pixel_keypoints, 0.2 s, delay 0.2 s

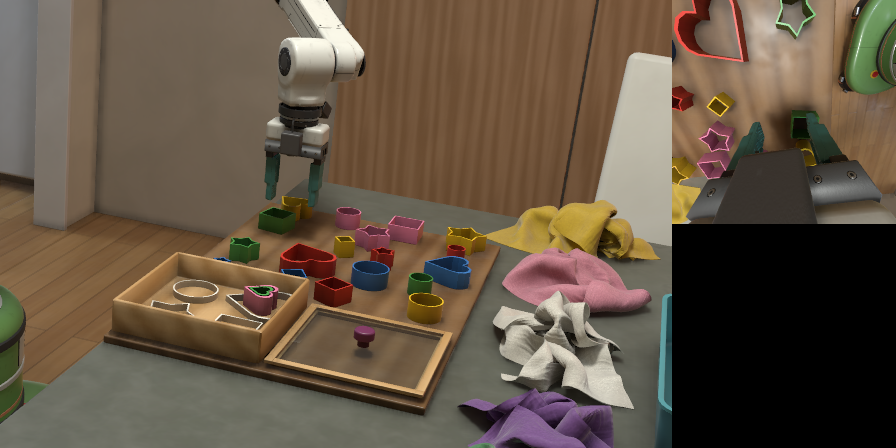R -73 -49 1861, -10 94 31, -97 -17 20, 62. Base. Camera 643, 11 -94 -32

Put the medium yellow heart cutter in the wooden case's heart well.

R468336554485438559438432548 B500500500
